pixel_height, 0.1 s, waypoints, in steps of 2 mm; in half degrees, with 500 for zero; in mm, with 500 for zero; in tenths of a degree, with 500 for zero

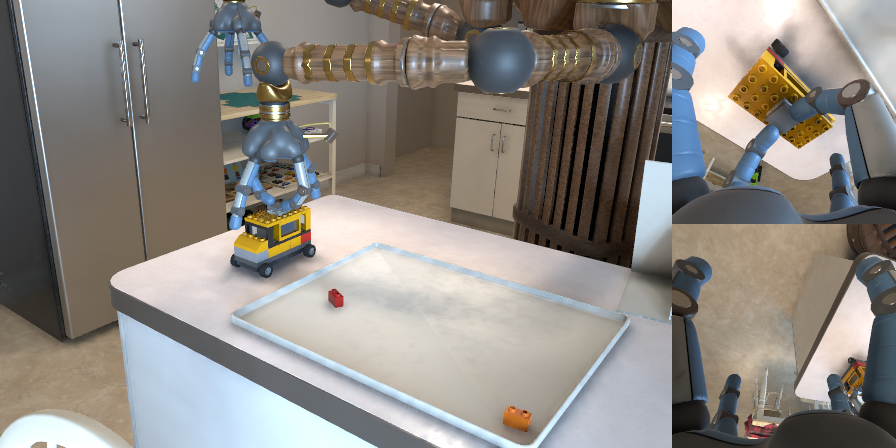R -256 206 1683, 0 100 0, 37 0 -93, 195, tips 0 -110 179, 109 0 179, 0 109 179, -109 0 179. L -113 409 1208, 1 100 1, 78 -1 -62, 25, tips 0 22 163, 115 0 177, 0 -22 163, -116 0 177. Base. Camera 1439, 0 35 94, 100 -1 0

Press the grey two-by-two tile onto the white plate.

R237074616500500500500r500500500 L277211509500500500486t500497498i500500500m500506496r500500500 B499500500
